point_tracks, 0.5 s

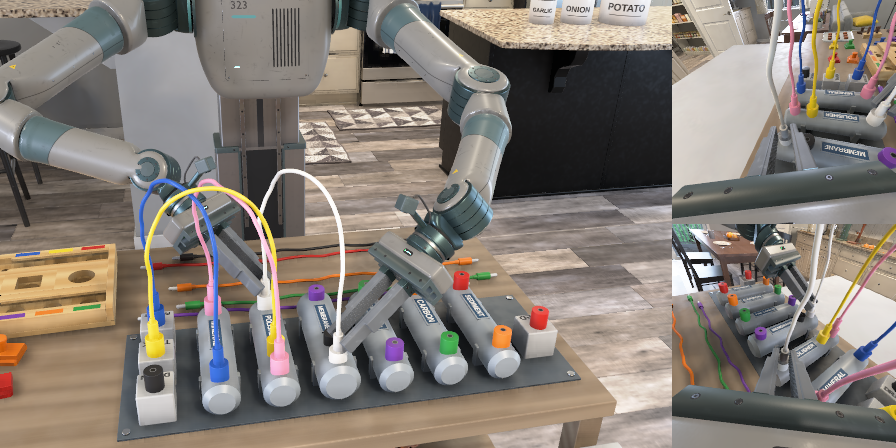R -124 97 1133, 70 71 -11, -50 37 -78, 18. L 11 162 1000, -69 70 -15, -54 -38 75, 24. Base. Camera 692, 2 -90 -44
0: (210.2, 229.8, 1.146)
1: (266.4, 276.7, 1.148)
2: (252.8, 287.0, 1.118)
10: (399.3, 275.9, 1.018)
11: (334.7, 327.7, 1.016)
12: (351.3, 342.8, 0.984)
base: (0.000, 0.000, 0.000)

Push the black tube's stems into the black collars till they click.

0: (204.3, 223.9, 1.147)
1: (261.4, 270.2, 1.154)
2: (245.8, 281.9, 1.119)
10: (405.7, 268.2, 1.022)
11: (341.6, 320.1, 1.022)
12: (358.6, 335.1, 0.989)
